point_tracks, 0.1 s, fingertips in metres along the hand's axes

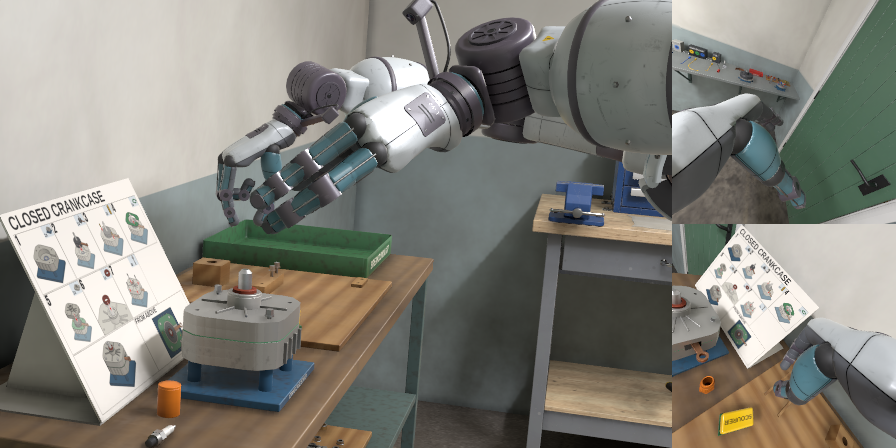R -154 -15 1838, -7 98 17, -95 -2 -31, 11, tips 21 35 153, 24 80 155, 9 55 93. L -44 -33 1006, -82 52 23, 15 -20 97, 119, tips 21 14 152, 30 -130 154, 6 -130 154. Base. Camera 1380, 7 -98 -17
0: (249.3, 144.7, 1.818)
1: (254.2, 214.4, 1.842)
2: (236.4, 214.0, 1.833)
3 thumb: (0.021, 0.035, 0.153)
4 index: (0.024, 0.080, 0.155)
5 middle: (0.009, 0.055, 0.093)
10: (394.2, 118.5, 0.978)
11: (301.3, 176.7, 1.073)
12: (272.5, 201.0, 0.939)
13 thumb: (0.021, 0.014, 0.152)
14 index: (0.030, -0.130, 0.154)
15 middle: (0.006, -0.130, 0.154)
base: (0.000, 0.000, 0.000)

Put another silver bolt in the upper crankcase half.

0: (254.6, 142.1, 1.875)
1: (259.6, 209.7, 1.900)
2: (242.3, 209.4, 1.890)
3 thumb: (0.022, 0.035, 0.153)
5 middle: (0.009, 0.054, 0.092)
10: (393.9, 119.4, 0.978)
11: (301.1, 177.7, 1.074)
12: (272.5, 202.2, 0.939)
13 thumb: (0.021, 0.013, 0.152)
